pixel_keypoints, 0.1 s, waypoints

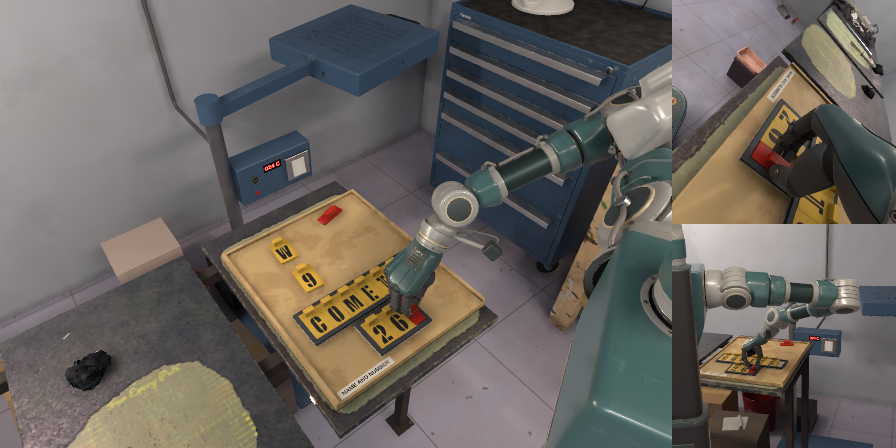R 142 160 931, 1 70 71, -74 48 -47, 7, tips 15 32 124, 22 54 125, 6 53 125, -10 43 56, -22 41 51. Camera 808, -4 -72 -69

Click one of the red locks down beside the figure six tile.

R579570513576624509569632513t508551467i496475486m497474483r500500500l500500500
